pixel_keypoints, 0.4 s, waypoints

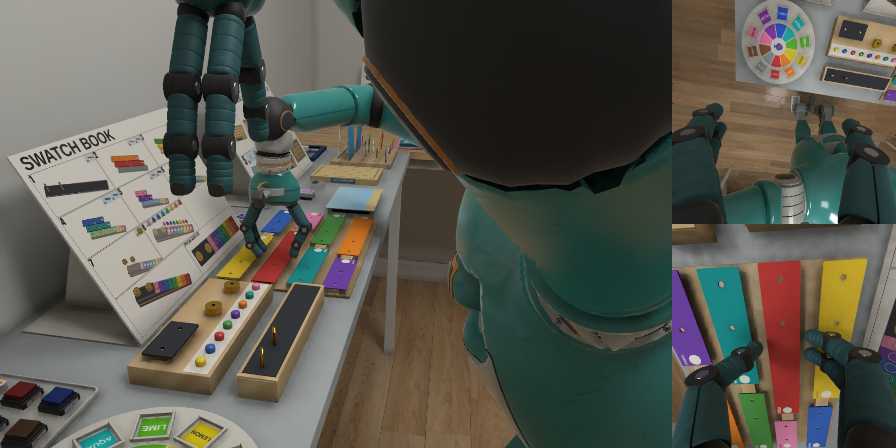R -107 44 968, 0 93 36, -98 -8 19, 45, tips 0 -32 145, 12 30 147, -12 30 147. L -74 -58 386, 0 93 36, 10 -36 93, 126, tips 0 75 145, 12 -74 147, -12 -74 147. Base. Camera 431, 0 -93 -36

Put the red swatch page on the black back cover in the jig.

R438457508t500500500i500500500m500500500 B500500500
